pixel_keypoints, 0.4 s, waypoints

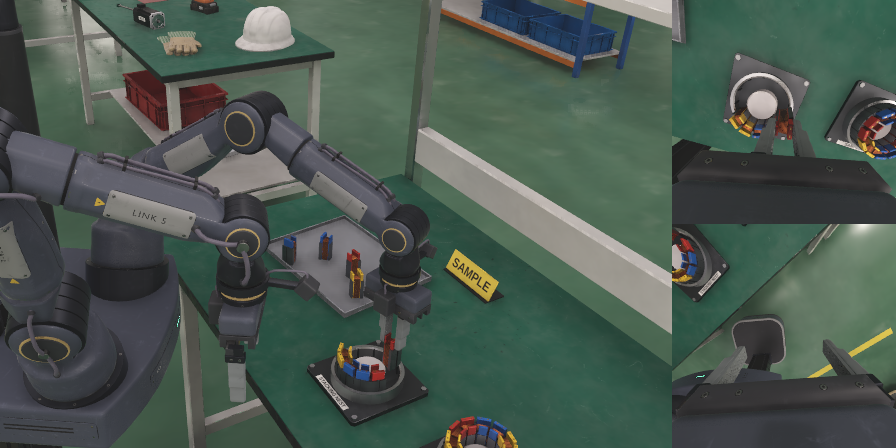R -128 196 1058, -4 86 51, -5 51 -86, 110. L 101 201 1326, -4 86 51, 72 38 -58, 23. Base. Camera 980, 4 -86 -51

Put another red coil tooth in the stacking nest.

R407602501415661501401753501 L558606511558691516549683506 B500500500
